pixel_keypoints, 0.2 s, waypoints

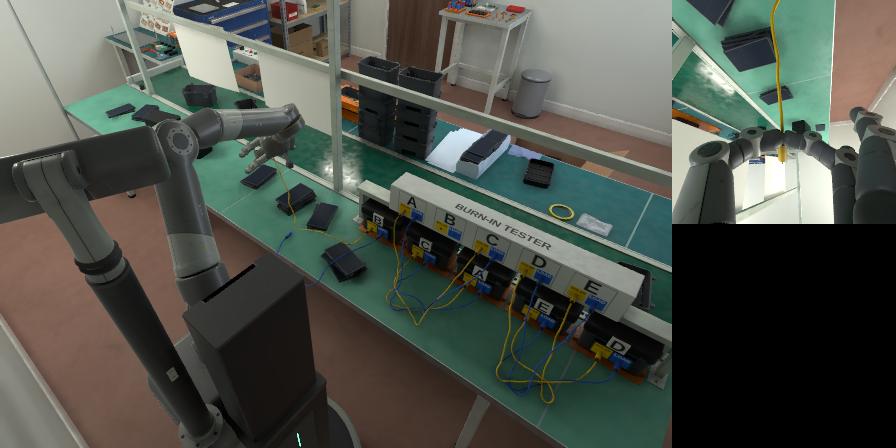R -226 -243 1457, -30 20 93, -88 32 -36, 0, tips 0 -13 158, 30 95 177, 0 8 161, -30 95 176. Base. Camera 1868, -3 -74 -68

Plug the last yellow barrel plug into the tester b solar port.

R441374497438392497432395497t500506496i500500500m500490494r500501500 B500500500
